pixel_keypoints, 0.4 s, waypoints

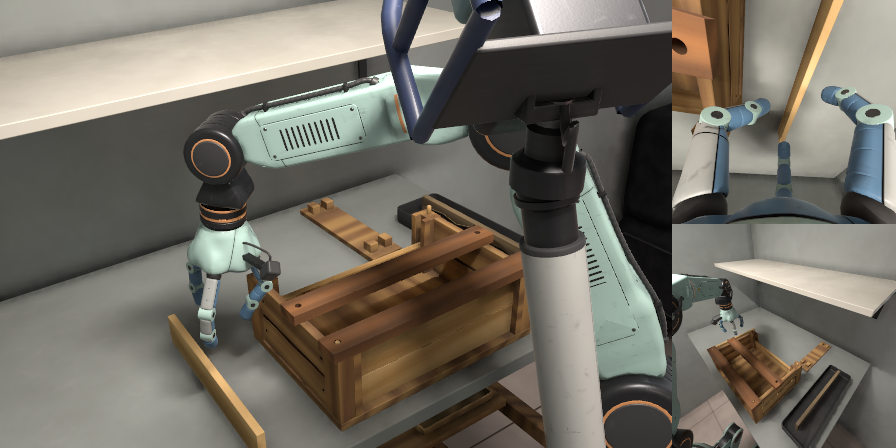R -153 125 959, -6 87 49, -95 10 -29, 75, tips 0 -27 146, 47 28 147, -47 27 147. Base. Camera 687, -4 -88 -48

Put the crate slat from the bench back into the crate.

R373585510405683512339711487t500500500i500500500m500500500 B500500500
